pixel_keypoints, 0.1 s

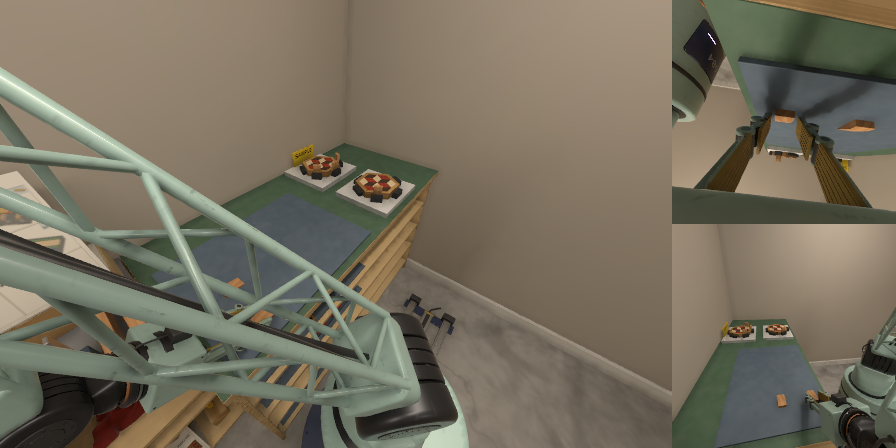R -210 243 575, 48 2 88, -80 -39 45, 51. Base. Head -52 41. Camera 600, 0 -75 -66

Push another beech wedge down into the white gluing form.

R373669501427653501409629501 B500500500
